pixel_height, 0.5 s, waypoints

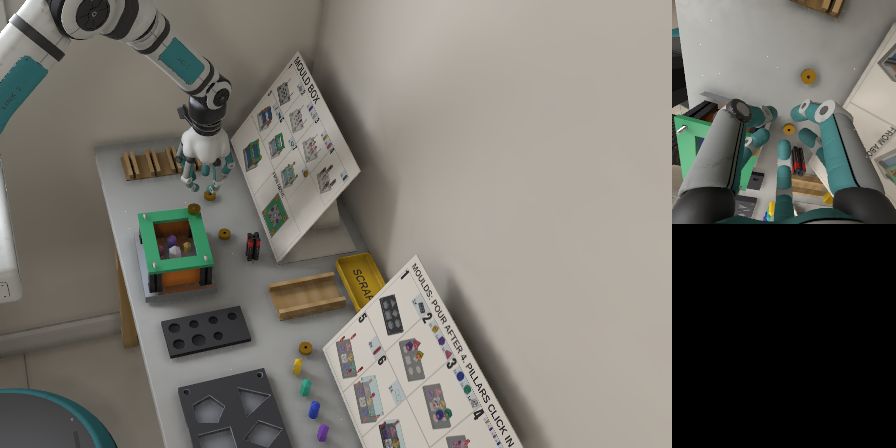R -106 1215 1246, -1 100 0, 95 0 -30, 38, tips 0 -27 147, 26 -8 146, 16 22 147, -15 22 147, -26 -8 146. Base. Camera 1335, 11 72 68, 99 -15 0

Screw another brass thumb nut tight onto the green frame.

R207178092500403500500i500500500m500500500r500500500l499499500 B500500500
